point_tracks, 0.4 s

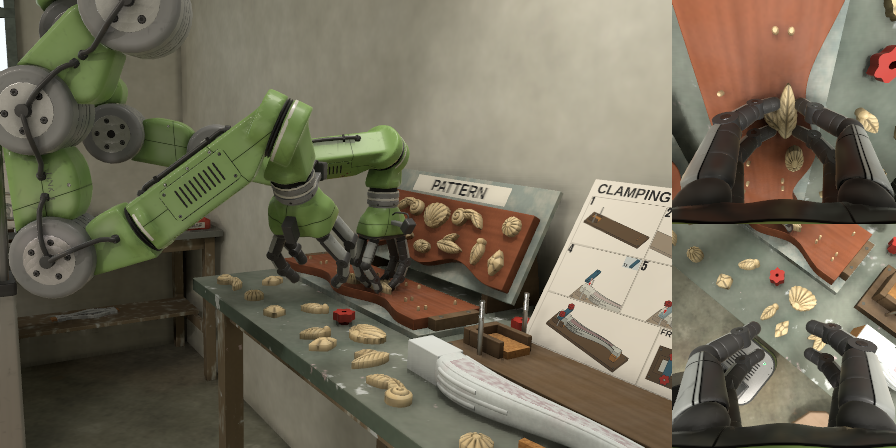R -26 65 965, 17 73 67, 94 8 -33, 50, tips 18 -33 147, 18 32 147, -18 32 147, -18 -32 147. L 86 112 1252, -1 98 18, -86 8 -50, 13, tips 18 18 146, 18 -11 146, -18 -16 145, -18 17 145. Base. Camera 371, 2 -98 -17
0: (300.3, 206.8, 0.885)
1: (295.6, 264.8, 0.976)
2: (339.4, 269.4, 0.954)
3: (0.018, -0.033, 0.147)
4: (0.018, 0.032, 0.147)
5: (-0.018, 0.032, 0.147)
6: (-0.018, -0.032, 0.147)
10: (381.6, 219.9, 1.231)
11: (372.8, 282.5, 1.244)
12: (387.1, 280.4, 1.261)
13: (0.018, 0.018, 0.146)
14: (0.018, -0.011, 0.146)
15: (-0.018, -0.016, 0.145)
16: (-0.018, 0.017, 0.145)
base: (0.000, 0.000, 0.000)

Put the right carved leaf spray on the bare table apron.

0: (300.9, 206.9, 0.886)
1: (296.1, 264.9, 0.977)
2: (339.9, 269.5, 0.954)
10: (382.5, 220.1, 1.230)
11: (372.8, 282.9, 1.242)
12: (388.3, 280.6, 1.260)
13: (0.019, 0.020, 0.146)
14: (0.018, -0.012, 0.145)
15: (-0.018, -0.018, 0.145)
16: (-0.018, 0.019, 0.146)
